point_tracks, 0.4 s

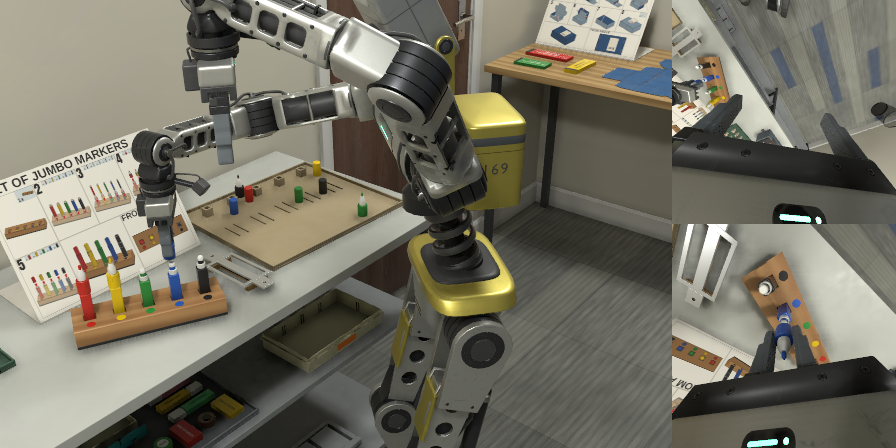R -332 44 1588, 4 88 47, 11 47 -88, 24. L -156 -120 1127, 4 88 47, 14 46 -88, 110. Base. Camera 935, -4 -88 -47
0: (158.6, 190.7, 1.531)
1: (167.9, 240.0, 1.607)
2: (166.2, 250.9, 1.569)
10: (214.5, 53.8, 1.071)
11: (224.6, 155.6, 1.070)
12: (223.2, 121.4, 1.184)
base: (0.000, 0.000, 0.000)

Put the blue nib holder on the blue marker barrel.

0: (160.9, 198.3, 1.538)
1: (169.6, 250.0, 1.603)
2: (168.8, 255.0, 1.586)
